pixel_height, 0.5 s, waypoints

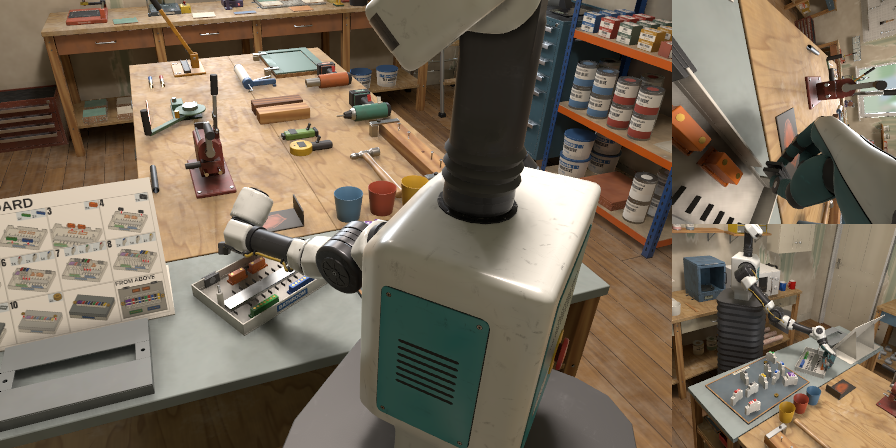R -184 754 1139, 39 83 40, -72 0 70, 3, tips 15 34 124, 16 58 125, 7 44 65, -10 42 57, -21 41 52. Base. Camera 812, 0 53 85, 100 1 0

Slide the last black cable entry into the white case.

R263239054509501507497t501507498i501493498m500500500r500500500l500500500 B500500500
